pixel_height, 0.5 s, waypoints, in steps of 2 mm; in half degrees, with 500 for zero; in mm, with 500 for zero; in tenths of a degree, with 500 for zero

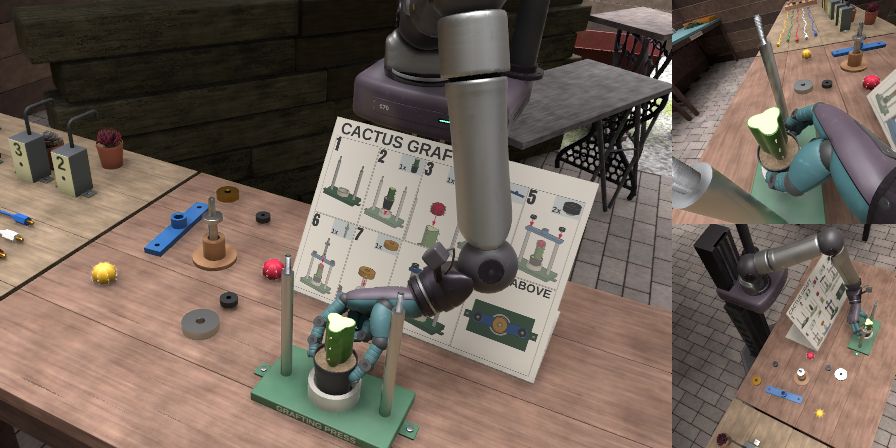R 31 588 608, -46 68 -57, -78 0 63, 49, tips 15 13 124, 24 78 125, 6 77 126, -10 43 56, -22 42 51. Base. Camera 1479, 3 52 85, 100 -5 0

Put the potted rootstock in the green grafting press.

R335364441500500500486t500514499i500494500m500492498r500500500l501499501 B500499500
